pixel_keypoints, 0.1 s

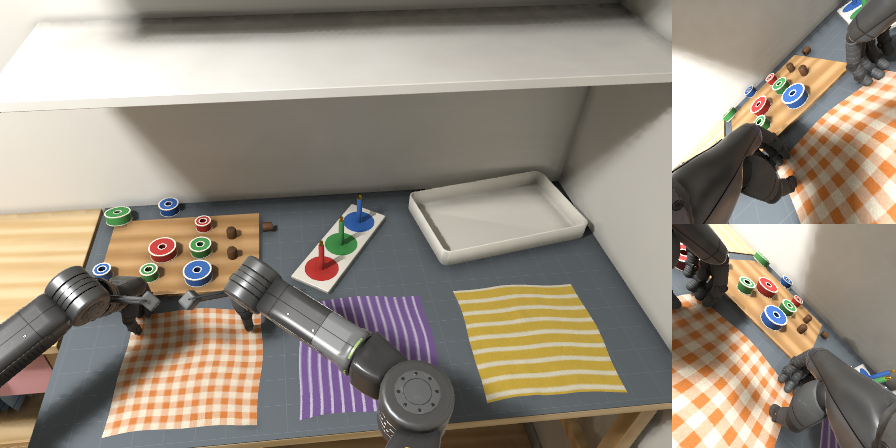R -172 176 1060, -1 75 67, -27 -64 72, 28, tips 15 23 125, 21 70 125, 4 61 125, -12 62 122, -28 63 109. L -371 184 1048, 0 74 67, -7 67 -74, 24, tips 15 -29 125, 21 -69 125, 4 -67 126, -12 -62 122, -28 -65 109. Base. Camera 855, 1 -74 -67

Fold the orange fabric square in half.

R404573503412649505409624501t500503499i500500500m500495500r500494500l500495500 L289583503303654508308637496t500493499i500500500m500502500r500505500l500506500 B500500500
